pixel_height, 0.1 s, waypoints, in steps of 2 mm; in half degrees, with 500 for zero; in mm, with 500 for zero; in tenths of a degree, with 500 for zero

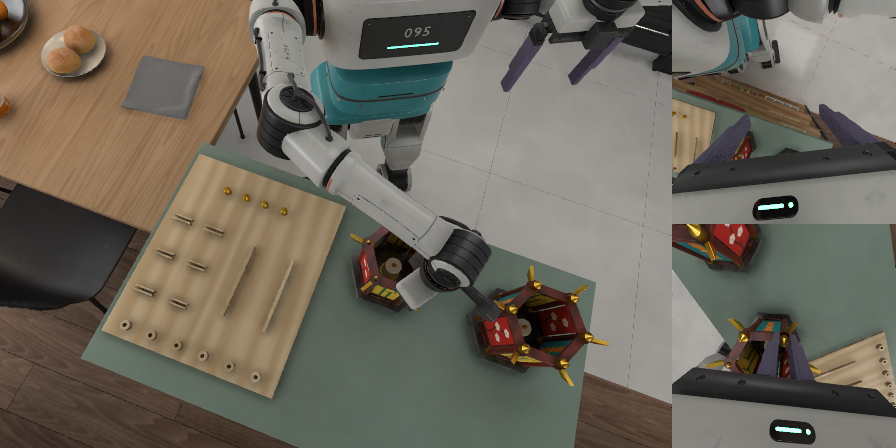R 190 750 129, 0 100 1, -82 0 -57, 17. L 422 589 504, 0 100 0, 99 0 16, 128. Base. Camera 1772, 5 94 33, 100 -5 0

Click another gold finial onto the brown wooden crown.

R411290502500500500483 L540079591 B500500500
